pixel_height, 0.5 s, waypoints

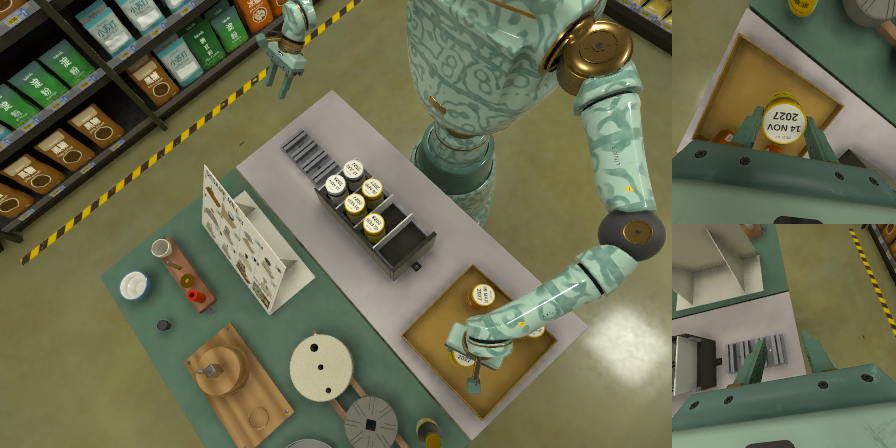R -302 957 740, -49 77 -42, -65 0 76, 50. L 159 1021 22, -6 99 -13, -88 1 47, 55. Base. Camera 1173, -13 94 32, 99 13 0

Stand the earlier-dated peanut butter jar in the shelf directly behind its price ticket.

R275087217 L451317201500433499492 B500500500
